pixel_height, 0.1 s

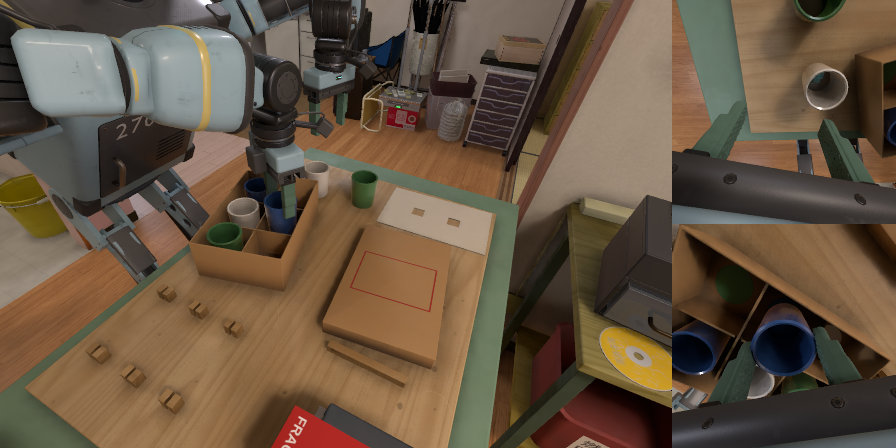R -87 363 494, 1 100 0, 55 -1 -84, 58. L -5 313 727, -1 100 1, -66 0 -75, 74. Base. Camera 477, 2 64 77, 100 -4 0

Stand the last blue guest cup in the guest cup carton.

R280210092500500500498 L327123164 B500500500
